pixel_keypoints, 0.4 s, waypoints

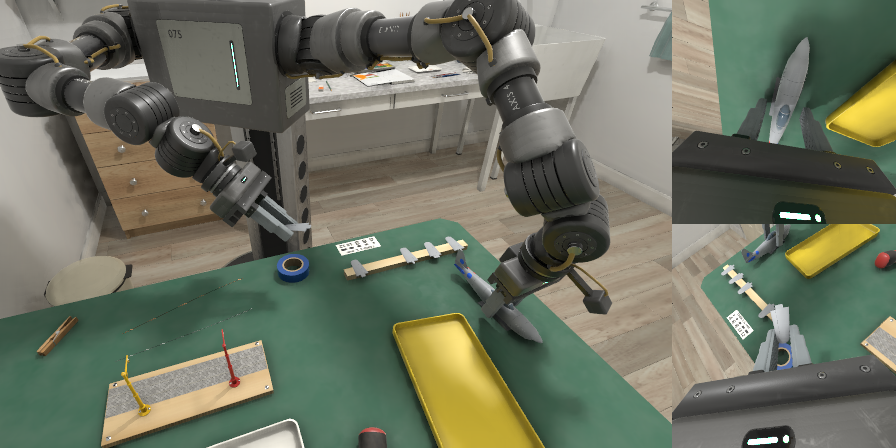R -84 8 648, 75 62 24, -21 56 -80, 17. L 282 135 640, -12 64 76, -90 25 -35, 48. Camera 512, 0 -81 -59

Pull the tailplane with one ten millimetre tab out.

R394438500454497497447514503 L709524454
